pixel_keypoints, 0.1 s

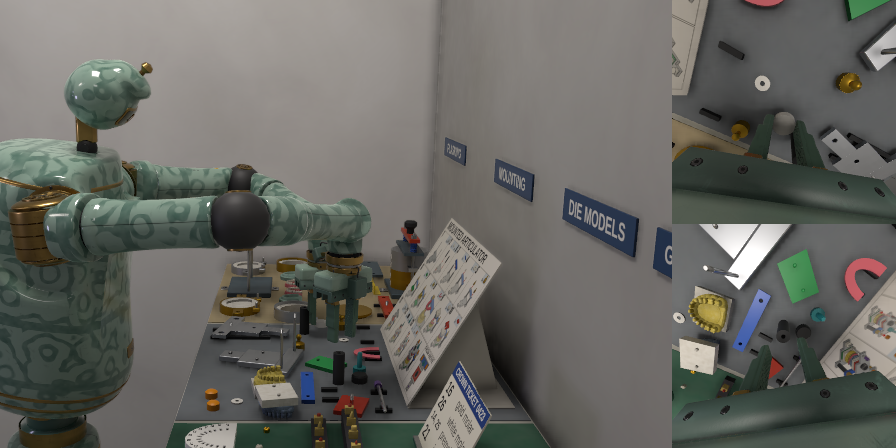R 10 202 1456, -3 98 20, 69 -12 71, 36. L -33 207 1728, -2 98 19, -95 4 -32, 28. Base. Camera 1426, 3 -98 -19

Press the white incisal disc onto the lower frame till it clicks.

R507567500 L486527494477607495494605493 B500500500
